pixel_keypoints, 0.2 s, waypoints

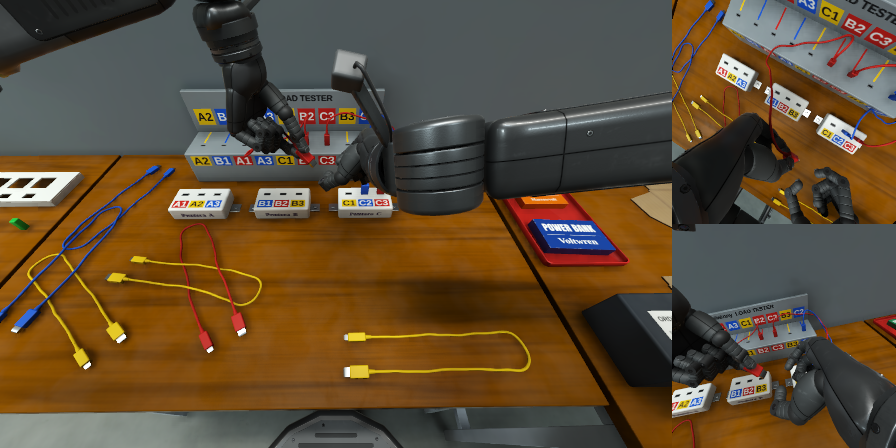R -8 -85 405, -64 23 73, 41 -69 59, 15, tips 17 26 107, 17 68 108, 7 43 74, -10 40 66, -21 39 59. L -61 -121 397, 67 64 37, 64 -25 -73, 0, tips 15 -37 124, 16 -56 126, 7 -45 63, -10 -42 56, -22 -42 51. Base. Head 0 36. Camera 423, 0 -64 -76

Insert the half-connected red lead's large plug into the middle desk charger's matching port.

R558364499492430493502409501t499499500i500500500m500500500r500500500l500500500 L396247443458356462452364466t501487495i502513495m500500500r500501501l500500500 B500500500 E499500
